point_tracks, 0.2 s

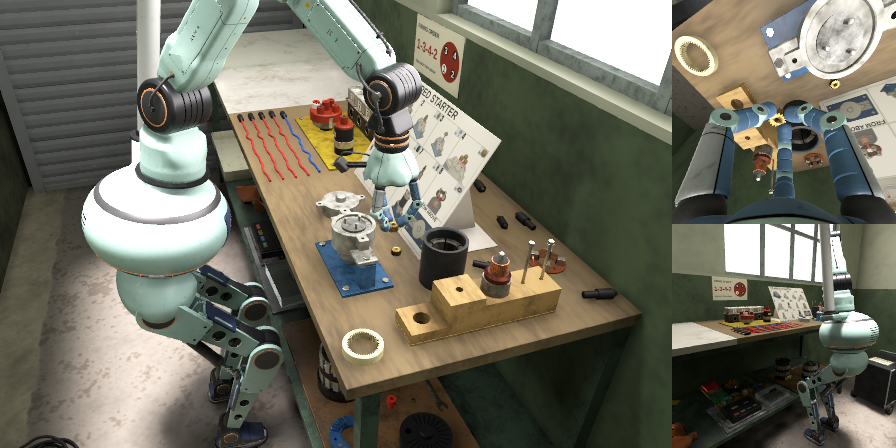R 103 -7 1050, 4 85 53, 58 -45 68, 14, tips 0 -19 146, 8 5 144, -14 9 146. Base. Camera 1509, 0 -84 -55
0: (390.6, 161.0, 0.987)
1: (385.1, 223.3, 1.039)
2: (394.4, 215.3, 1.062)
3: (0.000, -0.019, 0.146)
4: (0.008, 0.005, 0.144)
5: (-0.014, 0.009, 0.146)
base: (0.000, 0.000, 0.000)

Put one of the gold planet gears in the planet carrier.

0: (370.9, 152.5, 1.016)
1: (367.7, 212.1, 1.072)
2: (373.3, 207.7, 1.085)
3: (0.000, -0.016, 0.145)
4: (0.008, 0.005, 0.143)
5: (-0.011, 0.005, 0.144)
